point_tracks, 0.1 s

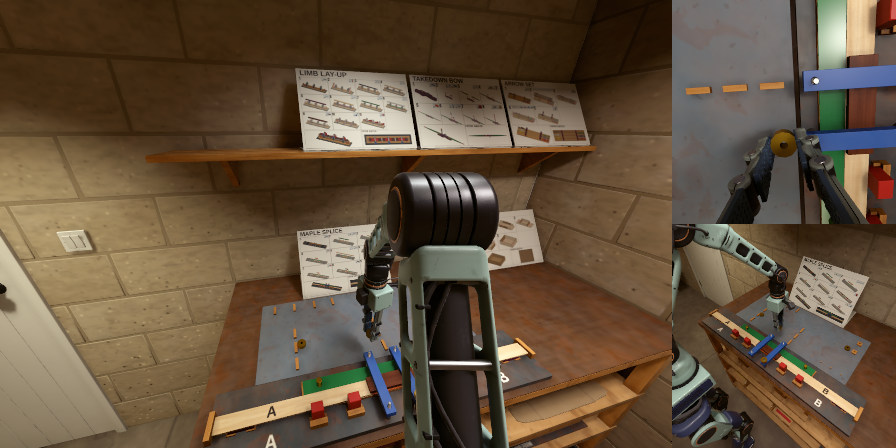R 109 330 698, 0 92 40, 41 36 -83, 27. Base. Camera 691, 0 -92 -39
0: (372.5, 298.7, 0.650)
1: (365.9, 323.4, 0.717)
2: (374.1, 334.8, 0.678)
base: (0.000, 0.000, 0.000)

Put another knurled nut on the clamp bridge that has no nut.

0: (372.6, 302.8, 0.627)
1: (364.9, 329.9, 0.687)
2: (374.7, 337.7, 0.662)
